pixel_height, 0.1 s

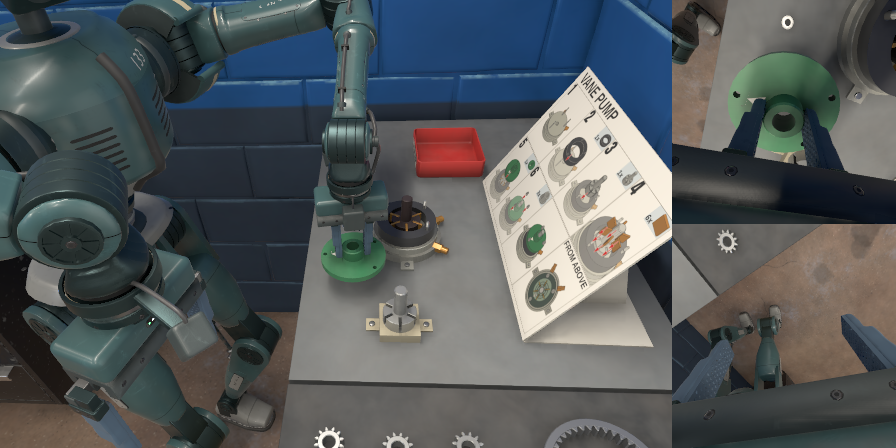R -180 391 235, 0 100 0, -37 0 -93, 110. L -2 555 574, 0 100 0, 100 0 10, 37. Base. Camera 636, -4 66 75, 100 6 0

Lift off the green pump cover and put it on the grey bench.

R168379245 L342270044499500500463 B500500500
